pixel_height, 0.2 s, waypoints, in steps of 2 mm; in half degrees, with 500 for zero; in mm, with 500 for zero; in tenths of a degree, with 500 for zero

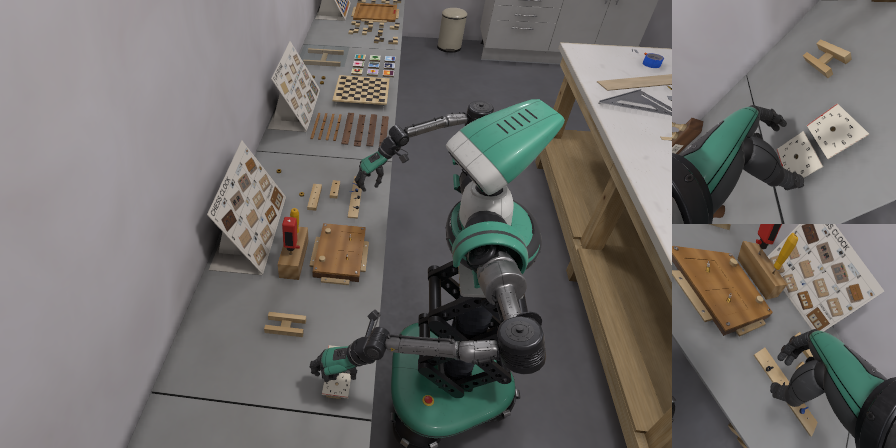R 134 1161 1466, 0 100 1, -96 0 -30, 36, tips 15 21 124, 24 72 125, 7 72 125, -10 40 66, -22 39 59. L 5 1220 715, -1 100 0, 98 1 -18, 83, tips 15 2 124, 24 -95 126, 6 -96 125, -10 -40 66, -22 -40 60. Base. Camera 2155, 0 68 73, 100 -1 0

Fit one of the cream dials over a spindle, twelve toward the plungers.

R369185497500500500499t500500500r500500500l500500500 L336377459500496500501t500499500i500500500m500500500r500500500l500500500 B500500500
